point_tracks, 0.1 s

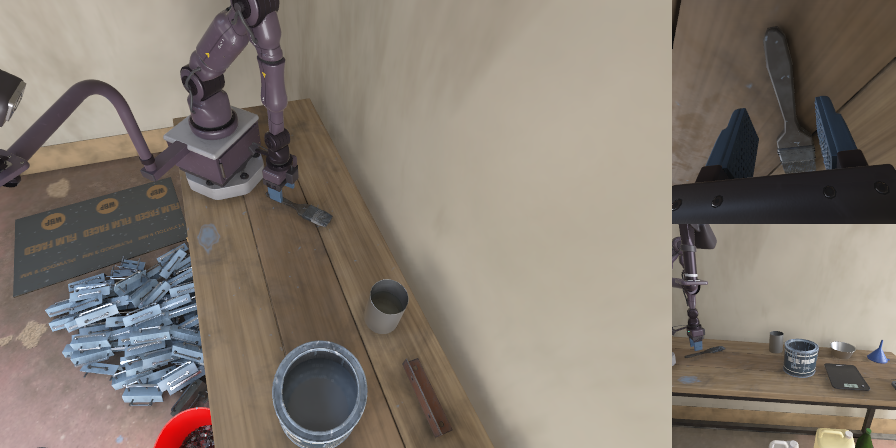R -154 -98 1006, -6 61 79, 46 -69 56, 52. Camera 800, 6 -61 -79
0: (278.3, 156.8, 0.911)
1: (274.3, 196.7, 0.986)
2: (288.0, 180.8, 1.027)

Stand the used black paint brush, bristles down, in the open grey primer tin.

0: (278.4, 162.6, 0.931)
1: (274.1, 201.4, 1.005)
2: (287.6, 185.7, 1.046)
